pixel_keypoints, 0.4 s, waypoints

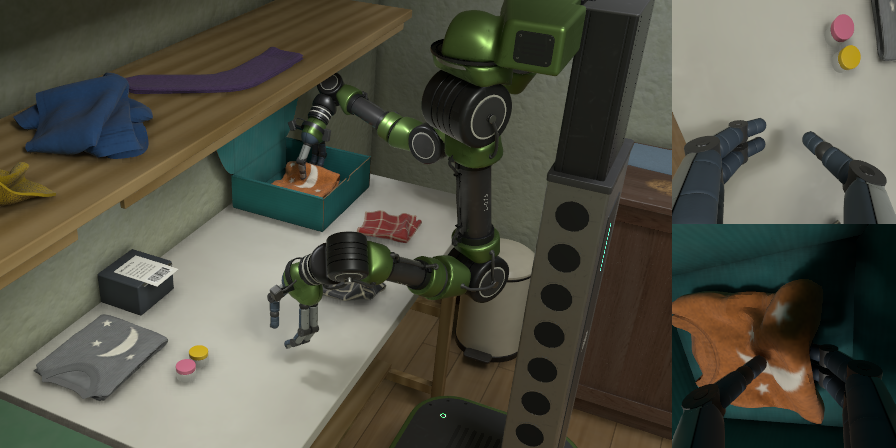R -76 -143 2245, -15 91 39, 45 -28 85, 37, tips 0 -28 145, 12 27 147, -12 26 147. L -98 205 1570, -32 83 45, -65 -54 53, 39, tips 0 29 146, 12 -28 147, -12 -28 147. Base. Camera 1040, 3 -87 -49

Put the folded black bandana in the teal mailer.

R483316476466383474479377477t500500500i500502500m500501500 L467583500440644499457670501t500499500i500501500m500501500 B500500500
